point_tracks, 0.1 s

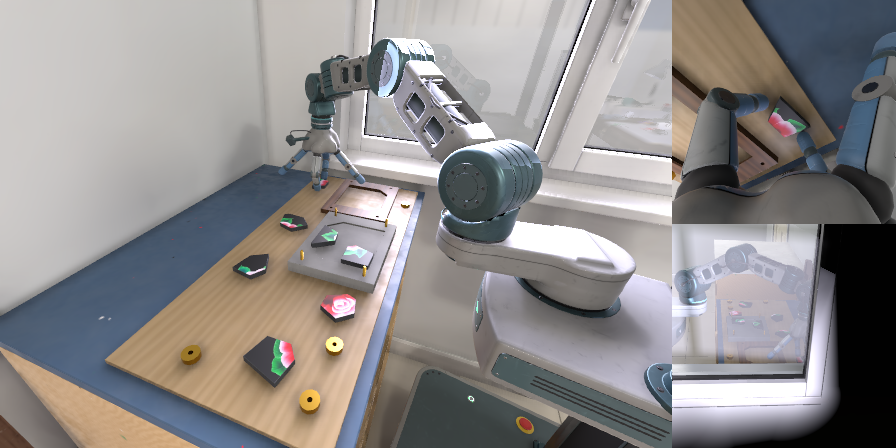R -46 -133 932, -4 86 51, 20 -49 85, 61, tips 0 -40 157, 124 0 138, 0 40 157, -124 0 139. Base. Camera 393, 4 -86 -51
0: (320.4, 140.2, 0.870)
1: (316.5, 184.5, 0.897)
2: (323.0, 174.6, 0.966)
3: (0.000, -0.040, 0.157)
4: (0.124, 0.000, 0.138)
5: (0.000, 0.040, 0.157)
6: (-0.124, 0.000, 0.139)
base: (0.000, 0.000, 0.000)

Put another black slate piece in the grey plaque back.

0: (320.7, 141.3, 0.872)
1: (316.8, 185.6, 0.898)
2: (323.3, 175.5, 0.967)
6: (-0.123, 0.000, 0.139)
